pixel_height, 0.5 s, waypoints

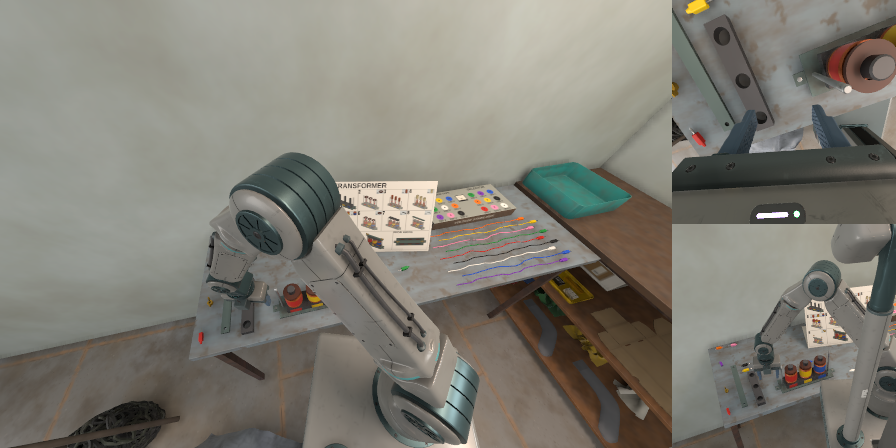R -248 684 280, 1 99 12, 100 0 -5, 64. Base. Head 6 49. Camera 810, 0 75 66, 100 0 0

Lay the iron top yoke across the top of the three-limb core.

R241296077487469499500 E501500
